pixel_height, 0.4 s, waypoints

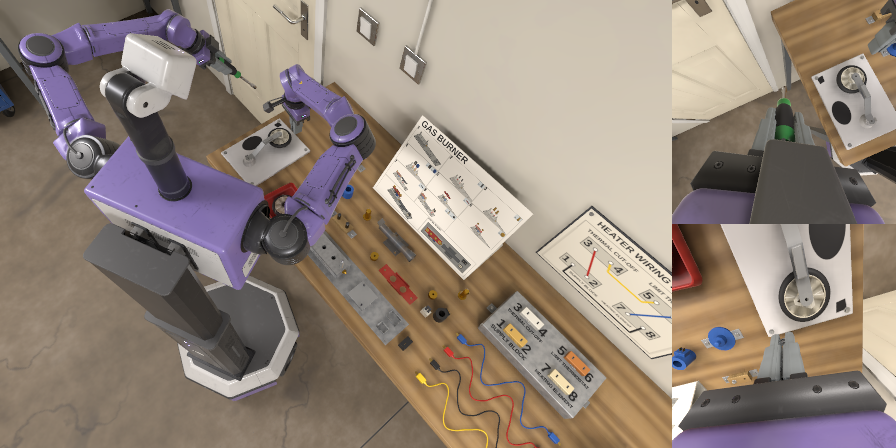R -56 1143 926, 0 100 0, -55 0 84, 7. L -285 1039 1079, 54 82 20, 12 16 -98, 25. Base. Camera 1250, 6 89 45, 100 -7 0

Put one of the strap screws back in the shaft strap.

R278127090499411500497 L225065212500500500484 B500500500
